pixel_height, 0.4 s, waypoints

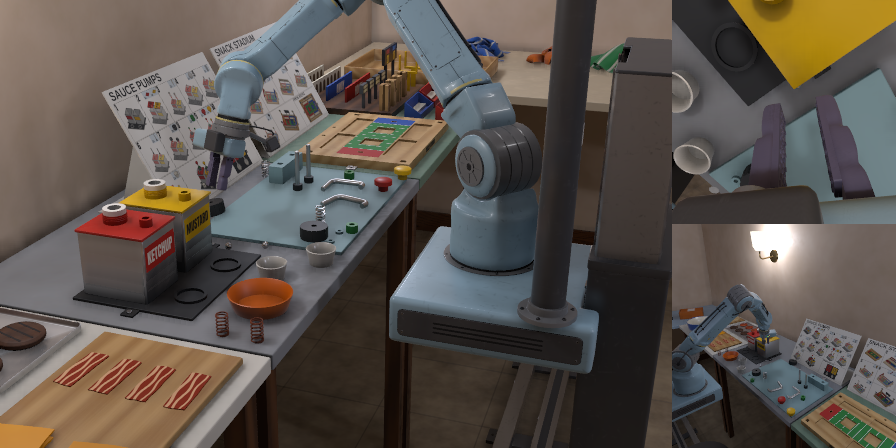R -216 556 1561, -21 95 -21, -71 -1 70, 21. Base. Camera 688, 0 38 93, 100 1 0

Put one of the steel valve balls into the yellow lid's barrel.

R233203083500482500500 B500500500
